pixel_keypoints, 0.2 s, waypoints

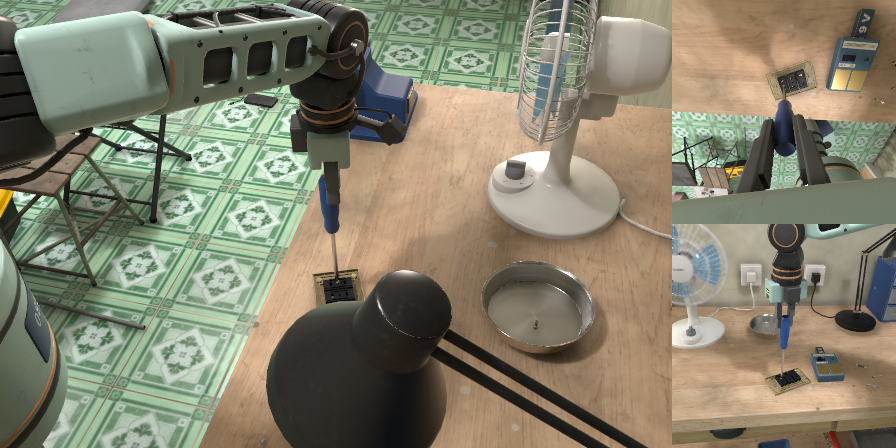R -2 -32 889, 5 72 69, -1 69 -72, 19. Camera 775, -5 -72 -69

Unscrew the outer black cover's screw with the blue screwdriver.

R491349497501457488491470508
